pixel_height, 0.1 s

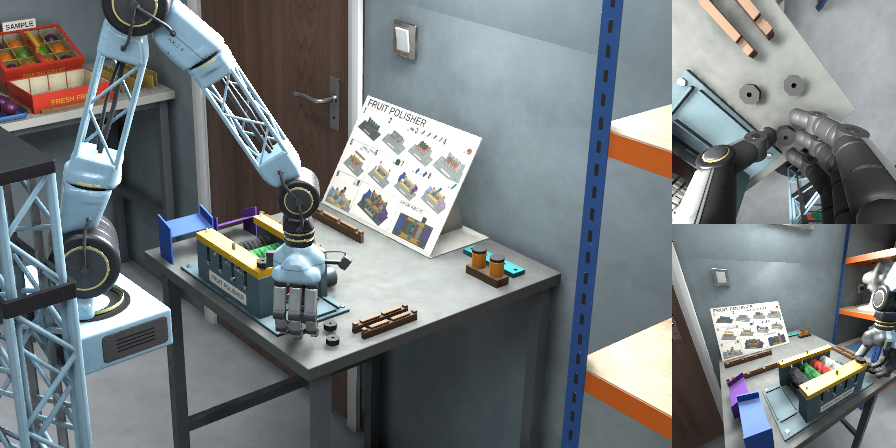R -73 1064 1953, 0 100 -1, -16 -1 -99, 22, tips 0 -21 175, 30 15 177, 0 24 179, -30 14 177. Base. Camera 1104, 0 40 92, 100 0 0

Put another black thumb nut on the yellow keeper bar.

R299316053500500500485t500506498i500500500m500488497r500500500 B500500500
